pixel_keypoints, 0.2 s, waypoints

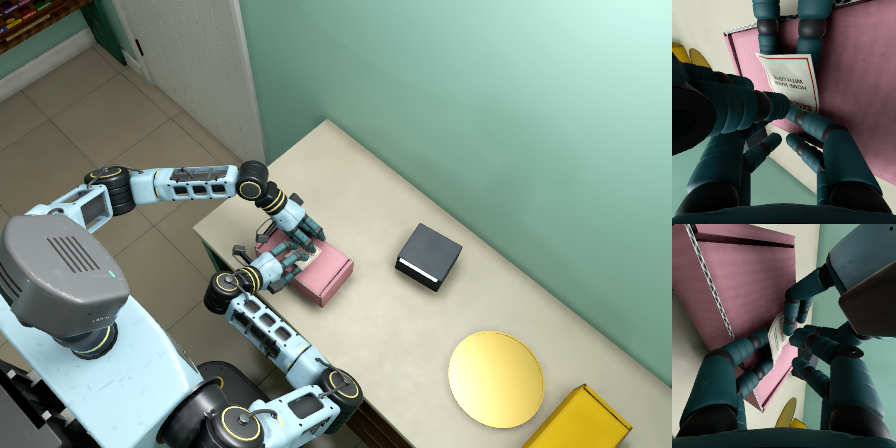R -93 79 1279, 62 -27 74, 39 -71 -58, 21, tips 18 -20 131, 19 17 131, -19 17 131, -19 -20 131. L -53 42 1309, 58 61 53, -54 -20 82, 0, tips 19 6 130, 19 -10 131, -19 -10 131, -19 10 131. Base. Camera 1270, 1 -46 -89

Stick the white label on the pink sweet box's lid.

R422576500455560502462539499t501496500i500501500m500501500r500495500 L445480505473524511481530498t500522506i500500500m500500500r500501501 B500500500
